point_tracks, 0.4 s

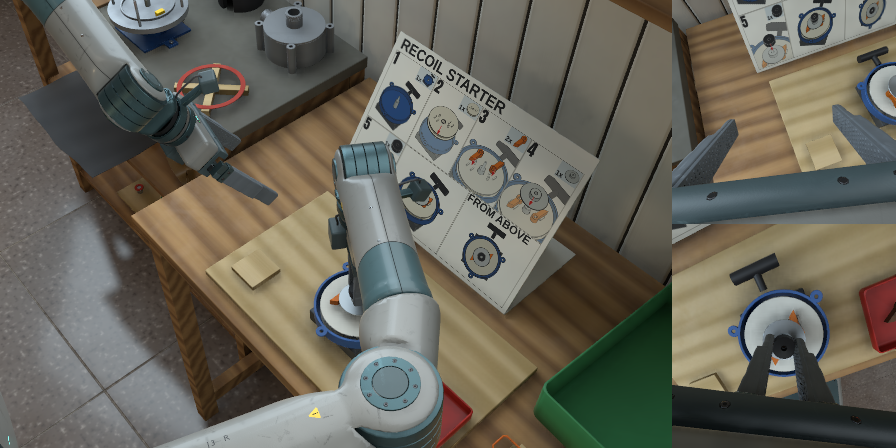R 35 99 1206, 0 65 76, 18 75 -64, 27. L -140 -90 1260, 52 30 80, 48 67 -57, 128. Base. Camera 1089, 0 -65 -76
0: (360.0, 238.0, 1.115)
1: (354.9, 275.4, 1.221)
2: (360.9, 299.8, 1.191)
10: (199.1, 138.0, 1.164)
11: (268.0, 197.1, 1.218)
12: (229.2, 139.2, 1.302)
base: (0.000, 0.000, 0.000)

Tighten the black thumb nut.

0: (360.3, 237.7, 1.115)
1: (353.3, 271.2, 1.227)
2: (363.3, 304.0, 1.186)
10: (199.1, 138.0, 1.163)
11: (268.1, 197.1, 1.218)
12: (229.3, 139.2, 1.301)
